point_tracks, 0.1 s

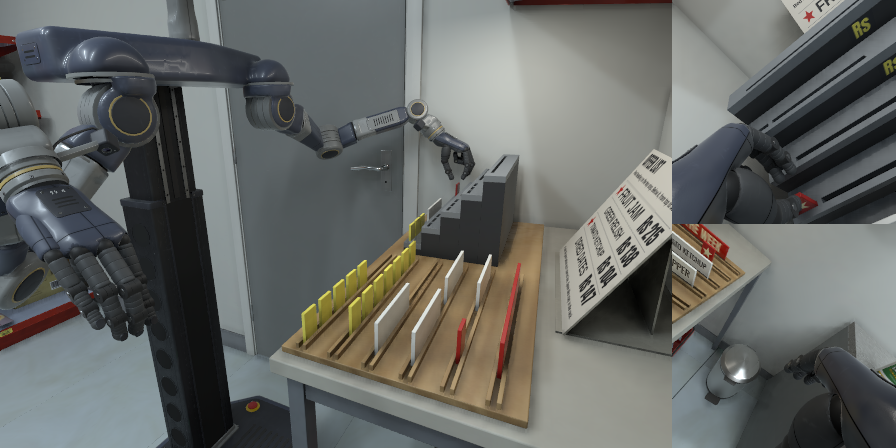R -251 90 429, 3 96 29, 88 11 -46, 96, tips 15 -12 123, 21 106 124, 4 106 125, -13 107 122, -28 104 102. L 378 -152 1209, 14 96 24, -90 2 44, 20, tips 14 -29 125, 24 -64 125, 6 -64 125, -10 -41 60, -22 -40 55. Base. Camera 378, -3 -96 -29
0: (84.2, 199.0, 0.394)
1: (77.9, 294.5, 0.456)
2: (142.5, 316.3, 0.402)
3: (0.015, -0.012, 0.123)
4: (0.021, 0.106, 0.124)
5: (0.004, 0.106, 0.125)
6: (-0.013, 0.107, 0.122)
7: (-0.028, 0.104, 0.102)
10: (454.0, 135.1, 1.180)
11: (449.9, 174.7, 1.217)
12: (463.2, 173.8, 1.200)
13: (0.014, -0.029, 0.125)
14: (0.024, -0.064, 0.125)
15: (0.006, -0.064, 0.125)
16: (-0.010, -0.041, 0.060)
17: (-0.022, -0.040, 0.055)
base: (0.000, 0.000, 0.000)

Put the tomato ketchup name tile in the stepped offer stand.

0: (83.9, 199.0, 0.394)
1: (77.7, 294.5, 0.455)
2: (142.3, 316.3, 0.402)
10: (450.6, 134.0, 1.138)
11: (446.2, 175.0, 1.176)
12: (460.2, 174.0, 1.158)
14: (0.024, -0.065, 0.125)
16: (-0.010, -0.041, 0.064)
17: (-0.022, -0.040, 0.058)
